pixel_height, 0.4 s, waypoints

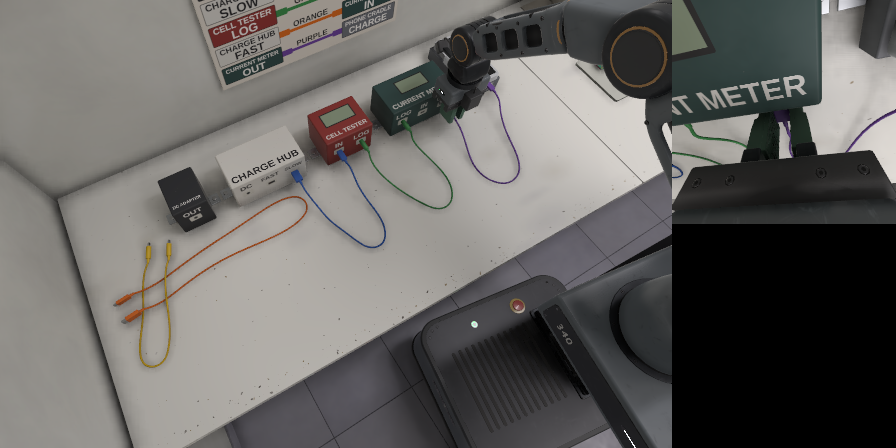R 247 743 620, 0 100 0, 88 0 48, 15. Base. Camera 793, -1 90 43, 100 1 0

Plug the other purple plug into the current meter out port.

R448108050500500500490 B500500500
